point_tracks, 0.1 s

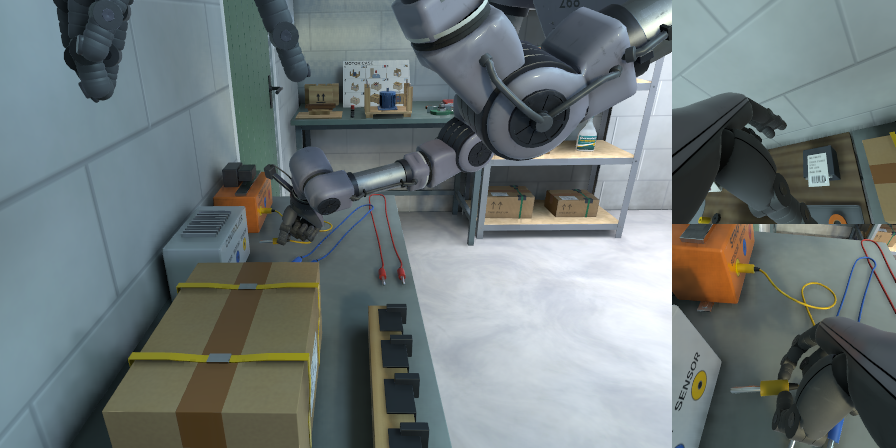R -119 45 1047, -47 85 24, 31 -9 95, 2, tips 13 33 108, 22 56 109, 5 46 62, -12 43 55, -28 41 50. L -81 -96 287, 2 92 40, 93 -17 34, 96, tips 15 12 123, 26 -105 124, 5 -106 125, -16 -106 122, -40 -102 103. Base. Camera 498, -2 -92 -40
0: (306.4, 196.9, 1.018)
1: (279.9, 243.8, 1.036)
2: (284.1, 242.5, 1.057)
3: (0.013, 0.033, 0.108)
4: (0.022, 0.056, 0.109)
5: (0.005, 0.046, 0.062)
6: (-0.012, 0.043, 0.055)
7: (-0.028, 0.041, 0.050)
10: (171.1, -179.4, 0.239)
11: (293.4, 62.0, 0.306)
12: (99.3, 72.8, 0.267)
13: (0.015, 0.012, 0.123)
14: (0.026, -0.105, 0.124)
15: (0.005, -0.106, 0.125)
16: (-0.016, -0.106, 0.122)
17: (-0.040, -0.102, 0.103)
base: (0.000, 0.000, 0.000)

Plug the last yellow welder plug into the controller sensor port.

0: (302.7, 199.1, 1.015)
1: (276.4, 245.5, 1.038)
2: (280.8, 244.4, 1.056)
3: (0.016, 0.043, 0.104)
4: (0.021, 0.047, 0.104)
6: (-0.012, 0.043, 0.056)
7: (-0.028, 0.040, 0.050)
10: (171.1, -179.3, 0.239)
11: (293.4, 61.9, 0.306)
12: (99.5, 72.8, 0.267)
